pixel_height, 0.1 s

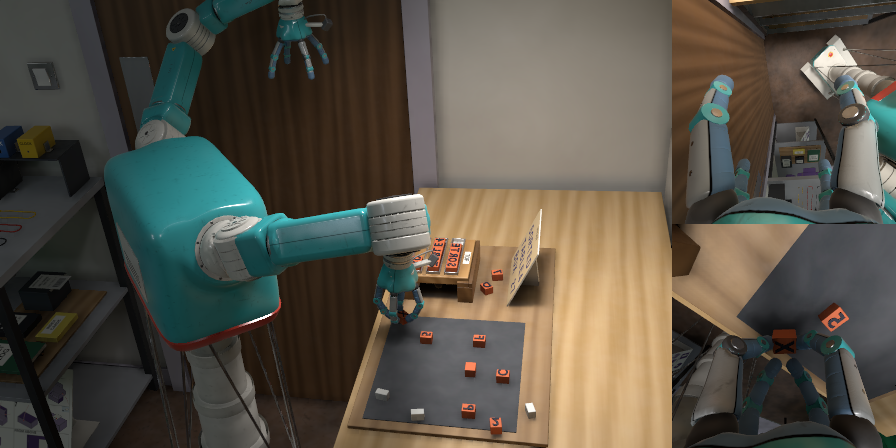R 15 1035 1398, -9 99 -5, -25 -7 -96, 22, tips 0 -22 123, 24 0 122, 0 13 120, -13 0 120. L -165 673 1961, 0 100 0, 44 0 -90, 126, tips 0 73 123, 73 0 123, 0 -73 123, -73 0 123. Base. Camera 1092, -5 50 87, 99 11 0

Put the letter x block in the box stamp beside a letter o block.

R399294088497483500486t500507497i490500496m500499499r501500499 L298066419 B500500500
